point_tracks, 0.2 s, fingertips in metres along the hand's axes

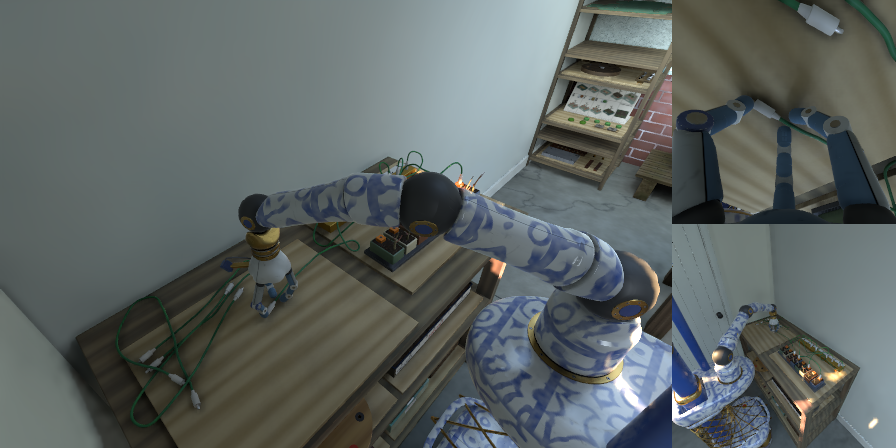R -142 173 852, 3 77 63, 44 -58 69, 36, tips 0 -47 147, 14 8 147, -13 8 147. Base. Camera 1537, -3 -78 -63
0: (267.4, 260.4, 0.776)
1: (268.3, 305.1, 0.833)
2: (281.4, 288.1, 0.871)
3 thumb: (0.000, -0.047, 0.147)
4 index: (0.014, 0.008, 0.147)
5 middle: (-0.013, 0.008, 0.147)
base: (0.000, 0.000, 0.000)

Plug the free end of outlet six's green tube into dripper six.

0: (267.1, 261.6, 0.777)
1: (268.0, 306.1, 0.834)
2: (281.3, 289.0, 0.872)
3 thumb: (0.000, -0.048, 0.146)
5 middle: (-0.014, 0.008, 0.147)
